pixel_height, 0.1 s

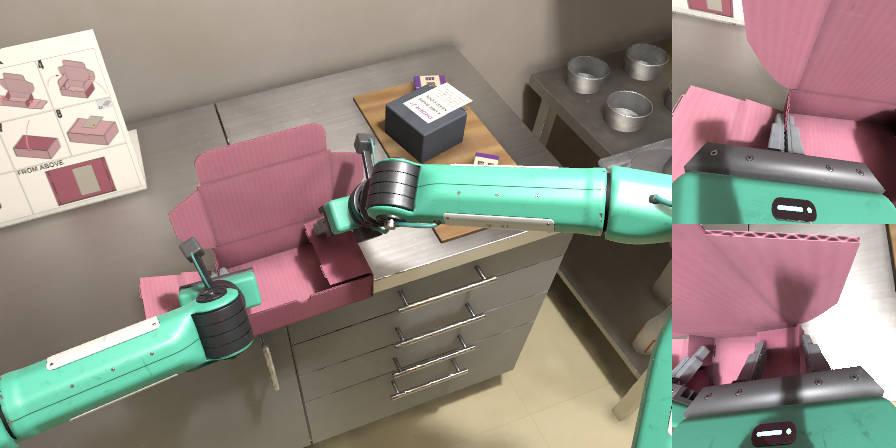R -29 711 602, -41 80 44, 87 19 46, 53. L -221 751 528, -23 60 77, 96 -1 29, 2. Base. Camera 786, -3 76 64, 100 4 0

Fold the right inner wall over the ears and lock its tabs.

R336224070502501498499 L220279024502500500498 B500500500
